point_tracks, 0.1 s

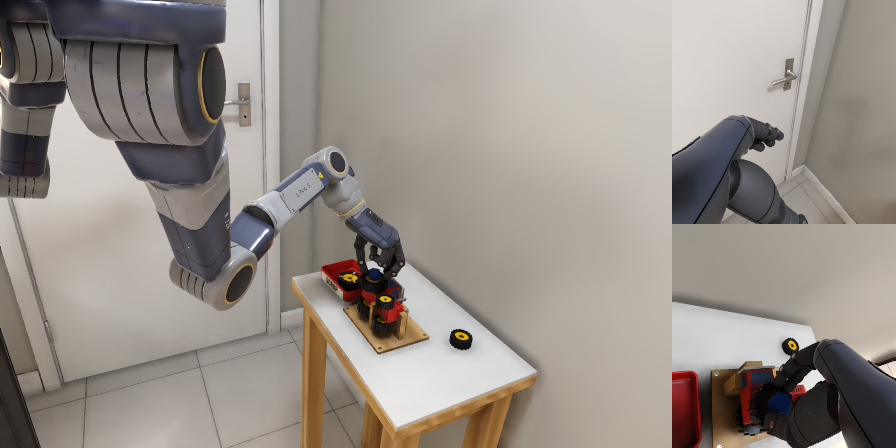R 82 93 889, -5 90 42, 98 13 -15, 31, tips 15 24 124, 24 68 125, 6 71 125, -10 41 58, -22 41 53. L -427 -308 951, 60 66 44, 13 47 -87, 96, tips 15 12 123, 21 -106 124, 4 -106 125, -13 -107 122, -28 -104 102. Base. Camera 579, 5 -91 -42
0: (380.8, 214.8, 0.838)
1: (362.7, 266.4, 0.893)
2: (387.4, 269.9, 0.885)
3: (0.015, 0.024, 0.124)
4: (0.024, 0.068, 0.125)
5: (0.006, 0.071, 0.125)
6: (-0.010, 0.041, 0.058)
7: (-0.022, 0.041, 0.053)
10: (94.3, 35.8, 0.898)
11: (133.3, 87.8, 0.900)
12: (147.2, 78.0, 1.002)
13: (0.015, 0.012, 0.123)
14: (0.021, -0.106, 0.124)
15: (0.004, -0.106, 0.125)
16: (-0.013, -0.107, 0.122)
17: (-0.028, -0.104, 0.102)
base: (0.000, 0.000, 0.000)

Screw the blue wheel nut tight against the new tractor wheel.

0: (379.8, 214.3, 0.838)
1: (360.8, 268.9, 0.882)
2: (387.0, 266.7, 0.896)
3: (0.014, 0.021, 0.124)
4: (0.024, 0.071, 0.126)
6: (-0.010, 0.041, 0.064)
7: (-0.021, 0.039, 0.057)
10: (94.3, 35.7, 0.897)
11: (133.3, 87.7, 0.900)
12: (147.2, 77.9, 1.001)
